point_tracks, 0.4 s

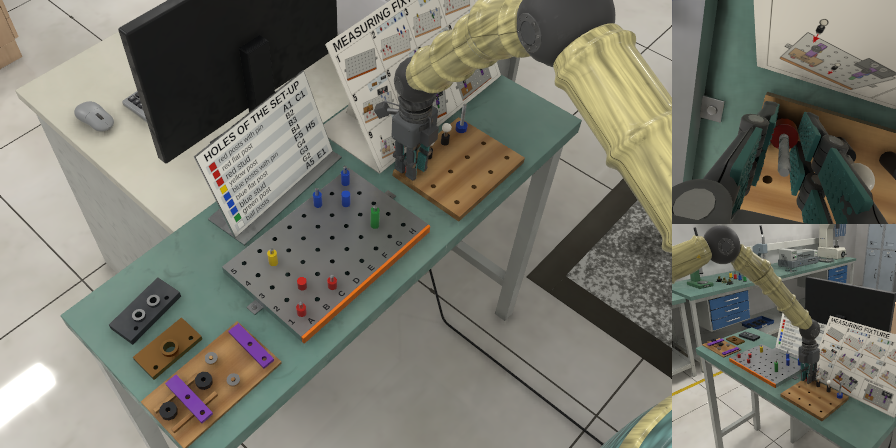R 157 -126 1575, 3 61 79, 70 -58 42, 22. Camera 1212, -3 -61 -79
0: (413.6, 121.3, 1.480)
1: (403.7, 168.2, 1.566)
2: (417.1, 157.1, 1.583)

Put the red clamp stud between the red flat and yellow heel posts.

0: (407.7, 106.3, 1.426)
1: (401.4, 152.6, 1.517)
2: (407.9, 147.2, 1.526)
